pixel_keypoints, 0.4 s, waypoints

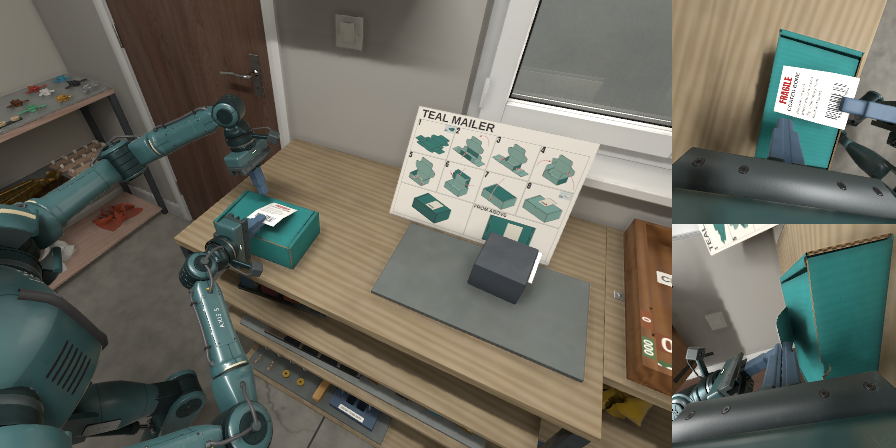R -182 -8 872, 43 -49 76, -6 83 56, 0. L -188 -90 931, 25 78 57, -44 62 -66, 0. Base. Camera 701, -2 -73 -69

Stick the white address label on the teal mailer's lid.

R392543515425496511425509516 L427407502441473499447463505 B500500500
